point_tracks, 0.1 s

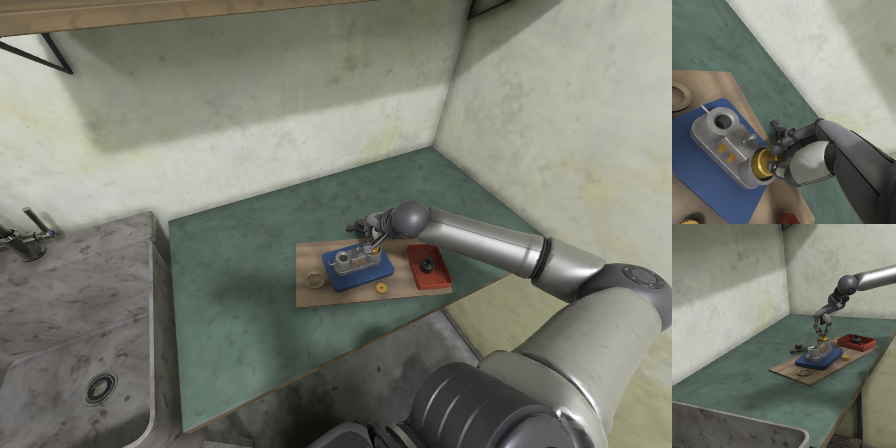R 94 45 693, 1 67 75, -34 -70 63, 4, tips 13 31 104, 20 48 105, 5 47 104, -8 36 47. Base. Head -30 48. Camera 646, 0 -67 -74
0: (377.5, 207.0, 0.603)
1: (374.3, 244.3, 0.685)
2: (370.2, 237.3, 0.700)
3: (0.013, 0.031, 0.104)
4: (0.020, 0.048, 0.105)
5: (0.005, 0.047, 0.104)
6: (-0.008, 0.036, 0.047)
base: (0.000, 0.000, 0.000)
head: (-0.524, 0.839)

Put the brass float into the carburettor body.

0: (376.8, 211.1, 0.612)
1: (373.4, 246.8, 0.696)
2: (370.0, 240.9, 0.708)
3: (0.014, 0.040, 0.101)
4: (0.019, 0.042, 0.103)
5: (0.004, 0.044, 0.103)
head: (-0.521, 0.839)
